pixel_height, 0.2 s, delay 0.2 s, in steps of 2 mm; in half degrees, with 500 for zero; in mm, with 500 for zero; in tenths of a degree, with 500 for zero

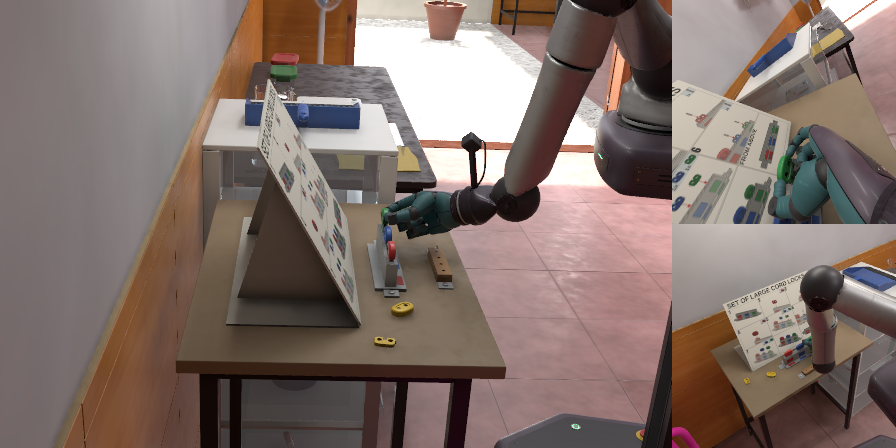R 99 527 1373, -94 32 -11, -3 24 97, 21, tips 17 21 107, 17 71 107, 6 44 67, -10 42 60, -22 41 54. Base. Camera 1373, 2 37 93, 100 -4 0

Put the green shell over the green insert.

R379220420500500500496t500502500i500497500m500500500l500500500 B500500500
